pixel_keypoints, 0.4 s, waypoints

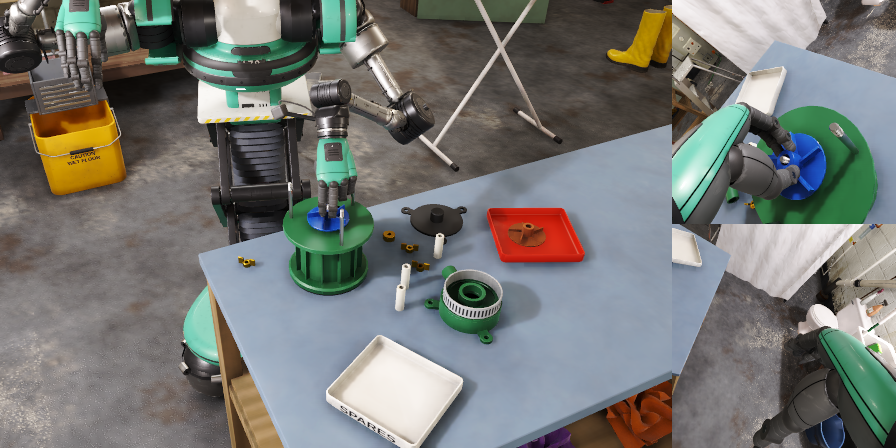R -440 -288 1250, -1 79 61, 14 60 -79, 96, tips 15 -12 123, 21 106 124, 4 106 125, -13 107 122, -28 104 102. L -19 -35 1345, -2 78 62, -9 -62 78, 15, tips 16 -32 124, 24 -61 125, 6 -64 125, -10 -43 56, -22 -42 51. Base. Camera 1782, 1 -79 -61

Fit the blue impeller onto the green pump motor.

R250173500 L490405506489475501490484510t502478492i499507498m499516493r500500500l501501501 B500500500
